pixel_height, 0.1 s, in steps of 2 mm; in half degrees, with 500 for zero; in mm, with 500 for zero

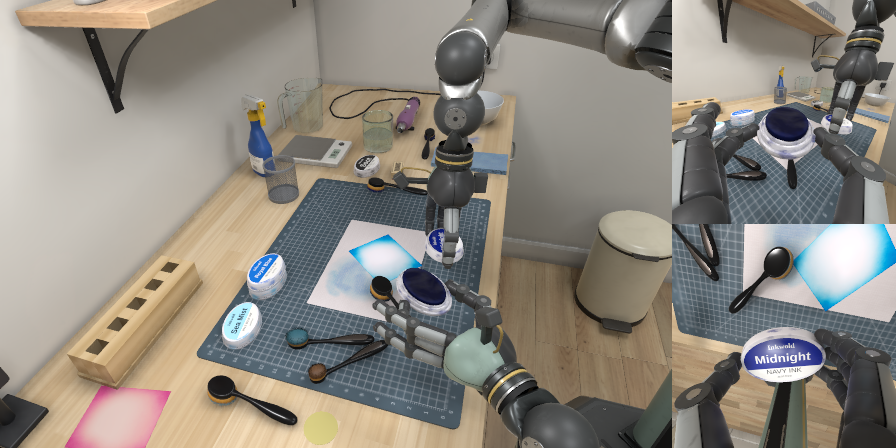R 160 530 627, -4 99 -14, 10 15 98, 92, tips 0 -56 145, 23 43 147, 0 53 146, -23 42 146. L 101 490 451, -44 0 90, 90 1 44, 61, tips 0 43 145, 23 -78 145, 0 -36 146, -23 -77 145. Camera 1393, -4 61 79, 100 7 0

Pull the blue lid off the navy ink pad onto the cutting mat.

R450248412508518495485t500540495i500479497m500470498r500481497 L428299452500500500485t500483497i500500500m500526494r500500500
